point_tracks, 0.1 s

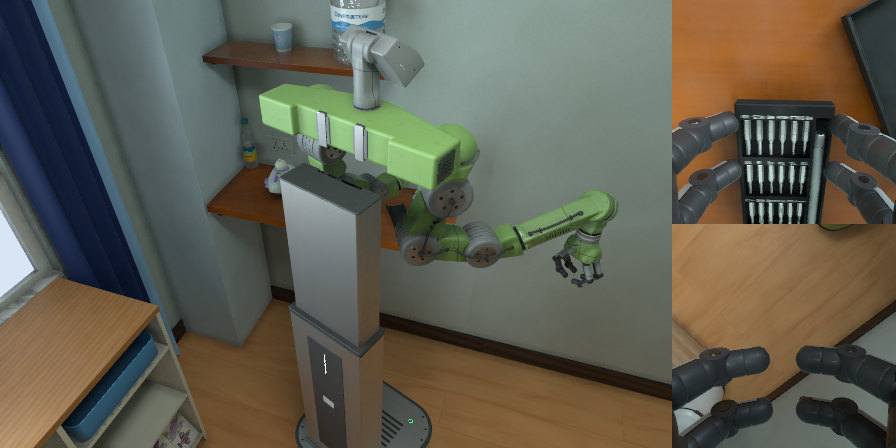R 676 154 1403, 5 79 61, -49 -51 70, 15, tips 18 -16 130, 18 15 130, -18 15 130, -18 -15 131. L 359 -58 1910, 3 79 61, -94 -18 29, 59, tips 18 37 147, 18 -38 147, -18 -38 147, -18 38 146. Base. Camera 2093, -4 -79 -61
0: (583.3, 244.9, 1.330)
1: (577.4, 280.8, 1.390)
2: (567.3, 273.6, 1.415)
3: (0.018, -0.016, 0.130)
4: (0.018, 0.015, 0.130)
5: (-0.018, 0.015, 0.130)
6: (-0.018, -0.015, 0.131)
10: (430.1, 181.9, 1.837)
11: (417.4, 206.3, 1.921)
12: (437.7, 209.8, 1.899)
13: (0.018, 0.037, 0.147)
14: (0.018, -0.038, 0.147)
15: (-0.018, -0.038, 0.147)
16: (-0.018, 0.038, 0.146)
base: (0.000, 0.000, 0.000)

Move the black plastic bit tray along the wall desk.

0: (583.1, 244.9, 1.330)
1: (577.3, 280.8, 1.390)
2: (567.1, 273.6, 1.415)
3: (0.018, -0.015, 0.130)
6: (-0.018, -0.016, 0.131)
10: (431.5, 186.0, 1.848)
11: (421.0, 210.3, 1.931)
12: (437.5, 213.2, 1.911)
13: (0.018, 0.021, 0.144)
14: (0.018, -0.014, 0.142)
15: (-0.018, -0.014, 0.141)
16: (-0.018, 0.014, 0.141)
